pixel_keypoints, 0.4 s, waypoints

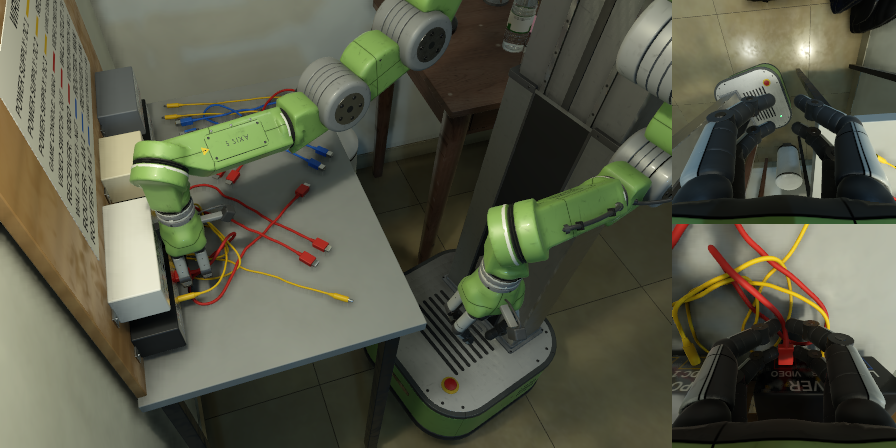R -256 80 965, 0 64 76, 35 72 -60, 3, tips 19 -10 145, 18 9 145, -18 17 146, -18 -14 145. L 232 169 880, -1 62 78, -98 15 -14, 20, tips 18 18 147, 18 -18 147, -18 -18 147, -18 18 147. Base. Camera 841, 0 -63 -78

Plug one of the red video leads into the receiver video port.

R343502501355550509360580493t500489502i500513501m500506501r500492502 L654594500625654500650647500t500499500i500499501m500500500r500501500 B500500500
